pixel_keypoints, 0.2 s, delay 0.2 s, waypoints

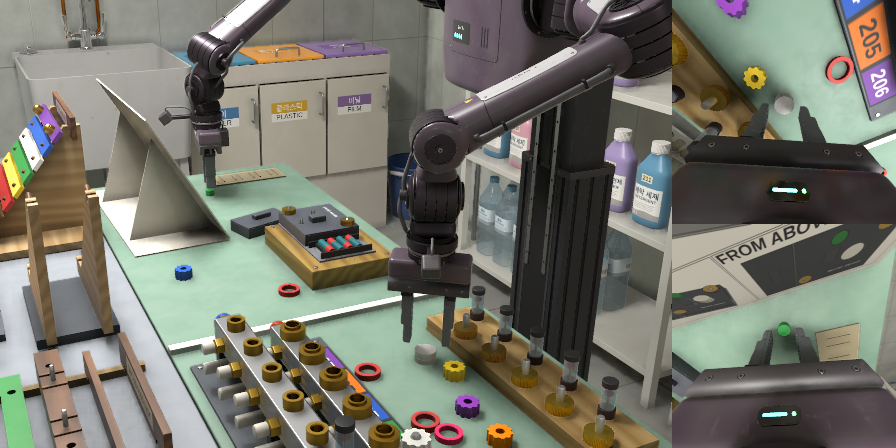R -279 -98 1824, 0 93 36, -26 -35 90, 33. L 129 156 1167, -1 93 37, -98 -8 19, 44. Base. Camera 613, 0 -93 -37

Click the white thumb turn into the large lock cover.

R371361502 L594548500567659500611667500 B500500500
